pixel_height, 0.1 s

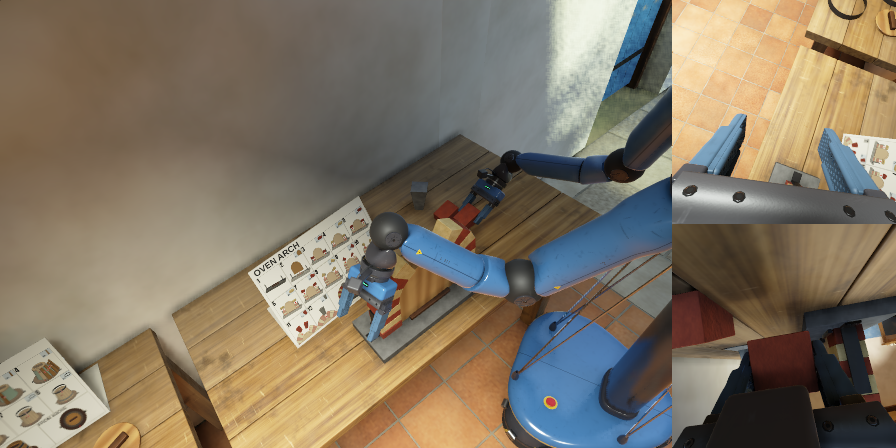R 283 1112 960, -67 58 -46, 57 0 -82, 59. L -86 805 427, -39 83 -41, -72 0 69, 78. Base. Camera 1194, -12 74 66, 99 16 0

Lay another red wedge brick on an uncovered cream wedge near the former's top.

R465207136499499499483 L357321389 B500500500
